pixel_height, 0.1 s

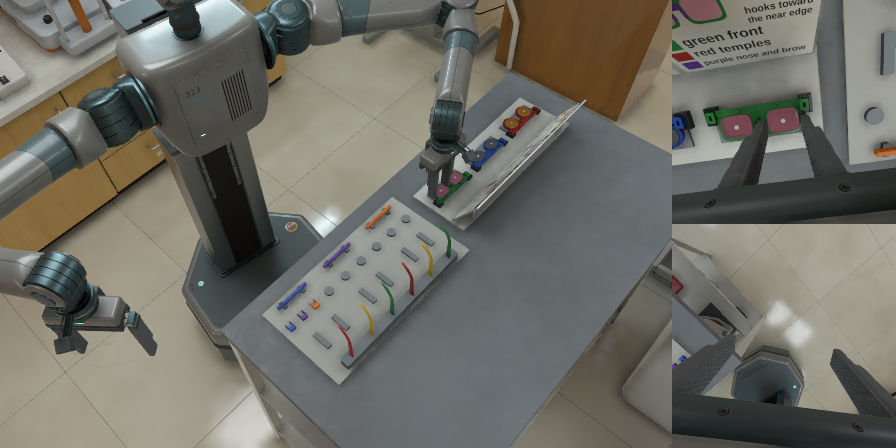R -490 1051 479, 0 100 0, -100 0 6, 128. L 191 1281 1019, 0 100 0, -70 0 -72, 45. Base. Camera 1316, -5 81 58, 100 7 0

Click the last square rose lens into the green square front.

R116346266 L438184044500500500500 B500500500
